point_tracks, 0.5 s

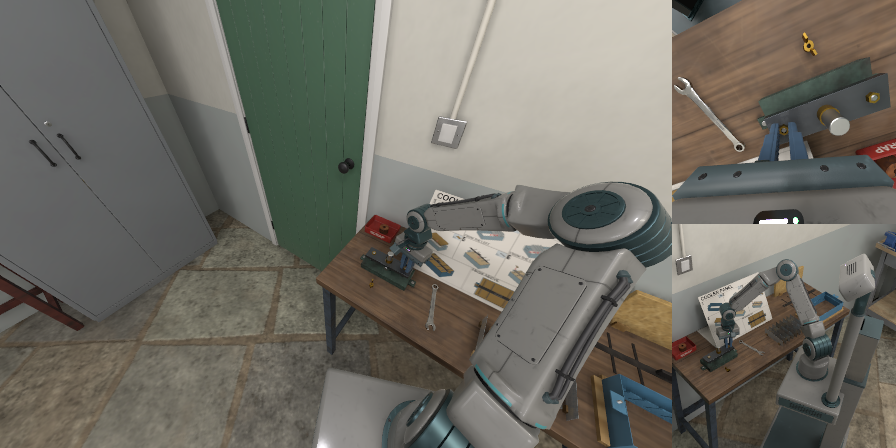R 245 150 784, -1 74 67, -61 -53 58, 12. Base. Camera 711, 0 -74 -67
0: (413.2, 242.3, 0.703)
1: (408.6, 268.8, 0.774)
2: (401.3, 262.8, 0.793)
base: (0.000, 0.000, 0.000)

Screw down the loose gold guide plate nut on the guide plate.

0: (413.0, 242.6, 0.704)
1: (404.1, 268.0, 0.778)
2: (405.6, 263.9, 0.791)
